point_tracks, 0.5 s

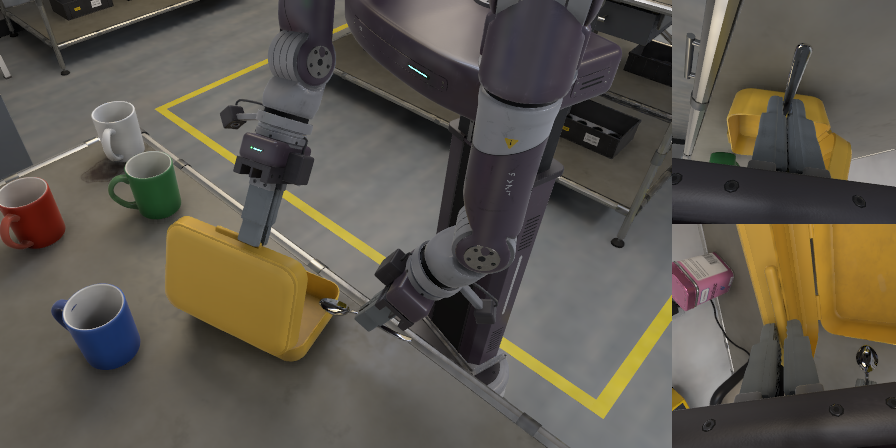R -103 12 718, -28 94 17, 39 -5 92, 9. L 46 124 767, -52 50 69, -43 55 -72, 6. Camera 694, -1 -73 -69
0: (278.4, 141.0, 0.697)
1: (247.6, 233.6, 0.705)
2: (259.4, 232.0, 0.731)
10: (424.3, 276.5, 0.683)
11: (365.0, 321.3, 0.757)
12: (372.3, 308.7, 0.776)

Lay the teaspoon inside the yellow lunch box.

0: (277.6, 140.9, 0.696)
1: (247.8, 233.6, 0.705)
2: (258.6, 232.1, 0.730)
10: (345.6, 239.5, 0.736)
11: (298.3, 281.9, 0.814)
12: (305.5, 273.8, 0.828)
